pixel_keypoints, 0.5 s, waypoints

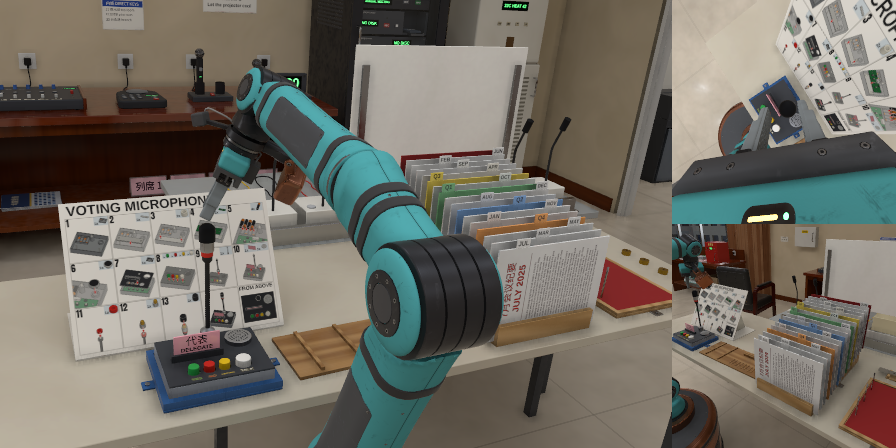R -224 -29 1178, -49 82 29, -7 -37 93, 38. Base. Camera 737, 7 -93 -37

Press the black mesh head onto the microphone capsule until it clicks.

R367372412332476413338458417 B500500500
